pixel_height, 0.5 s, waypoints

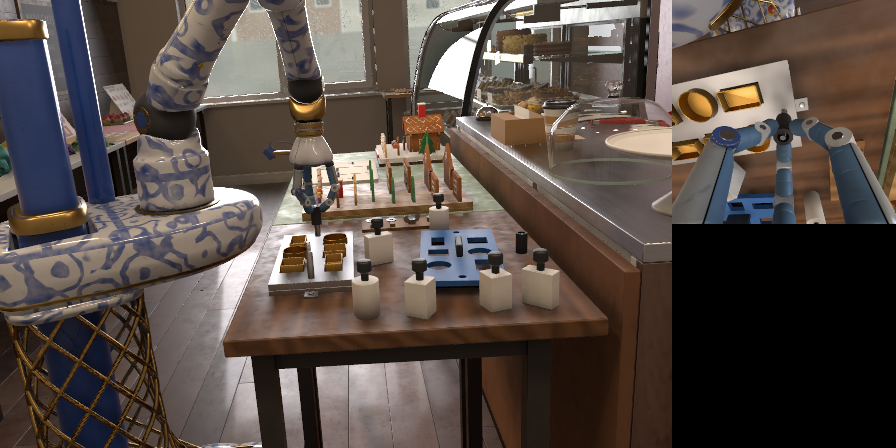R -70 322 1277, -2 100 -1, 68 2 74, 16, tips 0 -15 146, 13 8 146, -15 9 146. Base. Camera 411, -2 27 96, 100 7 0

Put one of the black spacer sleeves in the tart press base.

R314216065500500500485t500511495i489492493m511493494 B500500500
